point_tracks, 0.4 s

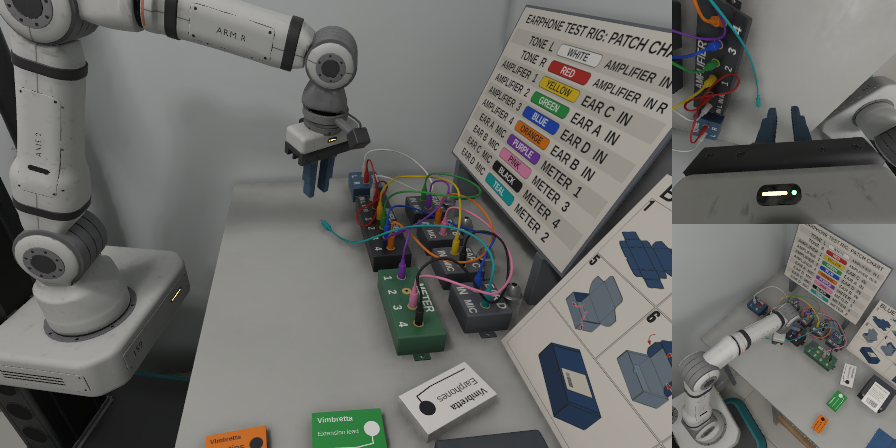R -35 -66 731, -13 74 66, -77 34 -54, 20. Camera 1281, -1 -85 -53
0: (322.8, 123.8, 0.652)
1: (324.2, 182.1, 0.742)
2: (305.9, 188.9, 0.720)

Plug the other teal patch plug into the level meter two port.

0: (350.0, 142.3, 0.707)
1: (346.7, 188.6, 0.806)
2: (328.4, 193.7, 0.789)
